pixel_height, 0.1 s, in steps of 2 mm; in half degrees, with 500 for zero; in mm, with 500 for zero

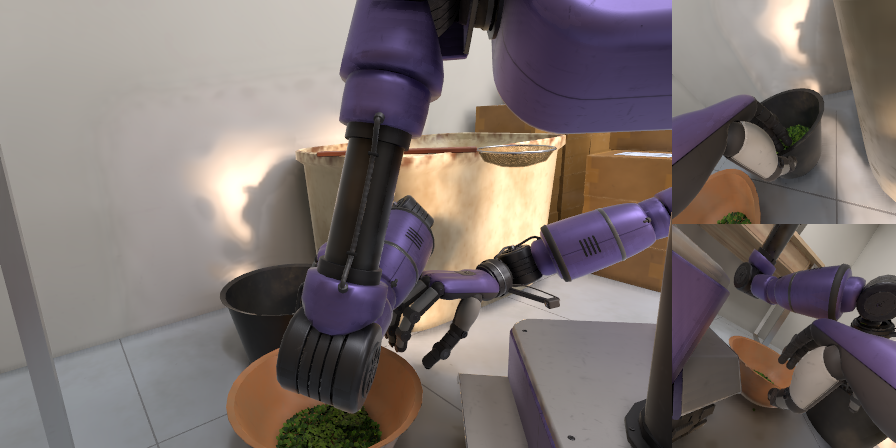R 147 514 853, -59 76 -28, -72 -65 -23, 66, tips 26 36 217, 37 128 219, 7 128 219, -22 129 213, -48 133 191. L -10 490 1104, -12 95 28, 90 22 -38, 26, tips 26 -56 217, 37 -108 219, 7 -108 220, -22 -109 213, -48 -113 191. Camera 683, -1 25 97, 100 6 0

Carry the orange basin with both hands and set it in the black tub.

R415348085500500500501t500500500i500500500m500500500r500500500l500500500 L342290103500500500524t500516500i500484500m500485499r500484500l500485500
